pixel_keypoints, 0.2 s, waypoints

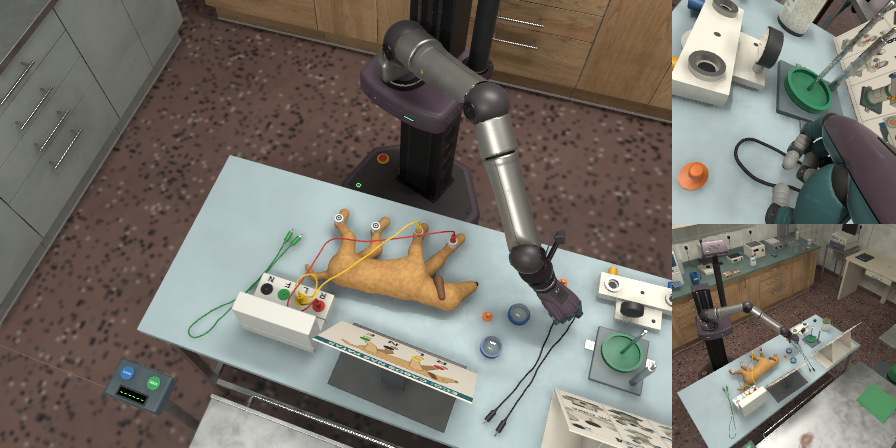R 552 209 1568, 13 40 91, 76 55 -35, 6, tips 18 31 106, 18 62 108, 7 43 74, -10 40 66, -21 39 60. Camera 1547, -7 -47 -88

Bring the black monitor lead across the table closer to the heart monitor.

R729602516715617516726628514t500500500i500500500m500500500r500500500l500500500
